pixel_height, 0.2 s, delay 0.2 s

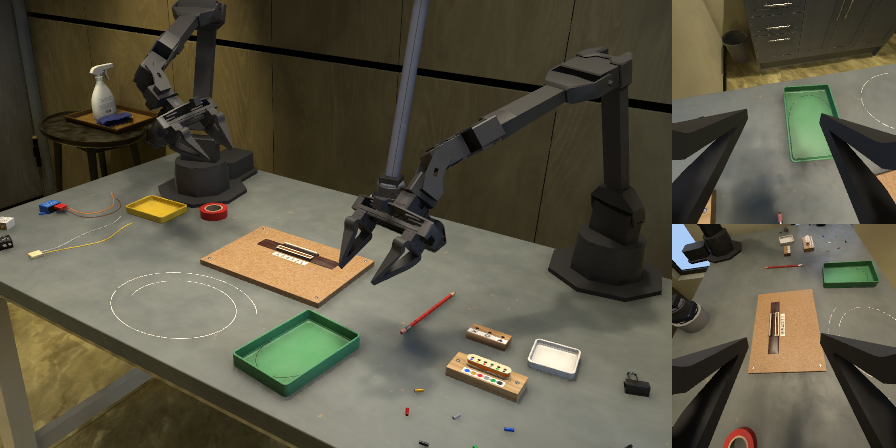R -221 400 1200, 69 63 -36, -52 8 -85, 66. L 48 452 833, -55 66 -51, -67 3 74, 66. Camera 607, 1 41 91, 100 -3 0

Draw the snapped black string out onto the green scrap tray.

R215151207500500500500 L373257169498501502499
